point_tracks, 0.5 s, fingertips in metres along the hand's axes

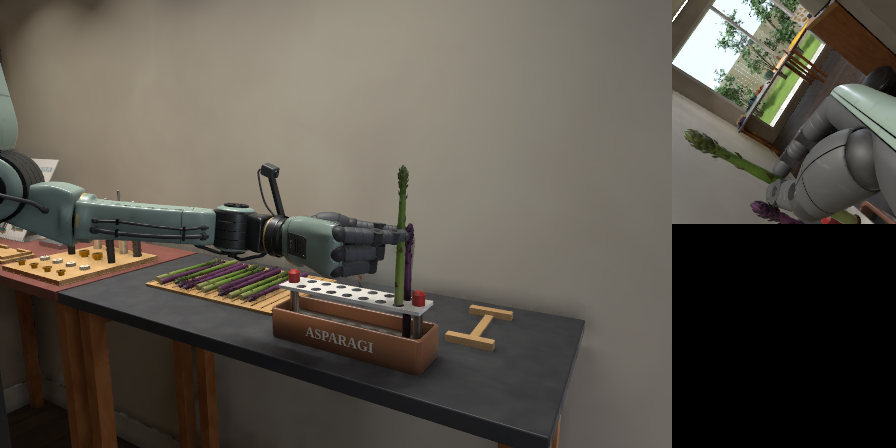R 85 15 720, 98 -3 20, 20 27 -94, 0, tips 19 45 149, 21 70 151, 8 53 78, -13 51 69. Base. Camera 354, 0 -98 -18
0: (312.1, 236.1, 0.696)
1: (390.4, 231.3, 0.729)
2: (394.6, 235.3, 0.710)
3 thumb: (0.019, 0.045, 0.149)
4 index: (0.021, 0.070, 0.151)
5 middle: (0.008, 0.053, 0.078)
6 ring: (-0.013, 0.051, 0.069)
base: (0.000, 0.000, 0.000)

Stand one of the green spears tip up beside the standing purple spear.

0: (311.8, 240.9, 0.697)
1: (389.9, 236.0, 0.731)
2: (394.1, 240.1, 0.712)
3 thumb: (0.020, 0.052, 0.147)
4 index: (0.022, 0.063, 0.149)
